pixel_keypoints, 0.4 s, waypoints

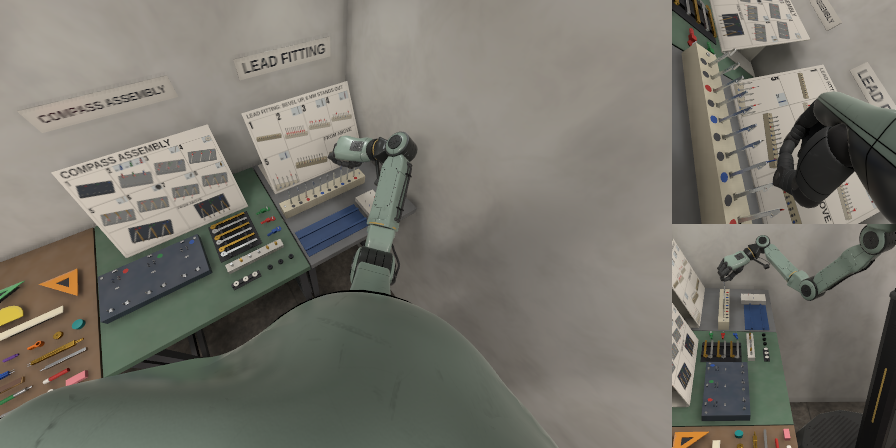R 19 -219 876, -18 7 98, -93 -35 -15, 0, tips 22 49 128, 25 62 129, 8 52 84, -13 48 75. Base. Head 14 56. Camera 1531, 0 -56 -83

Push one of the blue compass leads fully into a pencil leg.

R513372517508412498501407500t504522485i505480486m500500493r500501495 B500500500
